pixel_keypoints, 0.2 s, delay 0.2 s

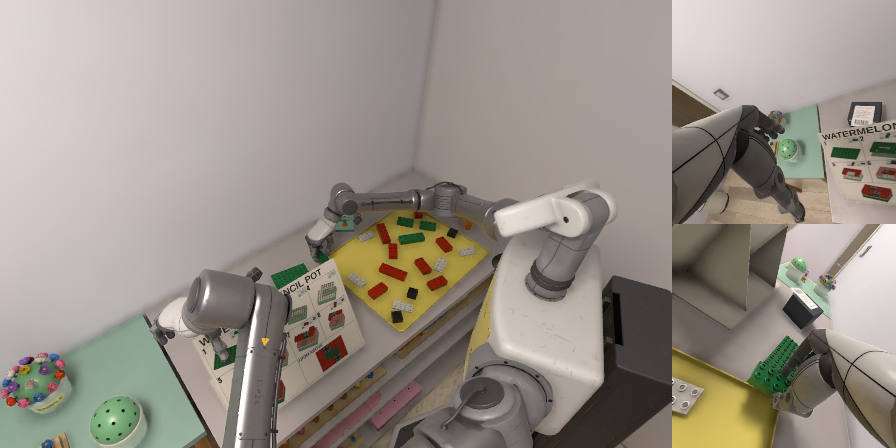R -50 113 1420, 2 74 68, -80 42 -43, 15, tips 15 28 135, 16 70 136, 7 48 68, -11 46 60. L -255 217 762, 1 73 68, 91 27 -31, 104, tips 9 10 133, 25 -112 135, 6 -113 135, -11 -113 131. Base. Camera 1913, -1 -73 -68

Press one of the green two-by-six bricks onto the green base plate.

R466524497471559494466562500t502527492i504475491m500500500r500500500 L347615500391691500338655500 B500500500
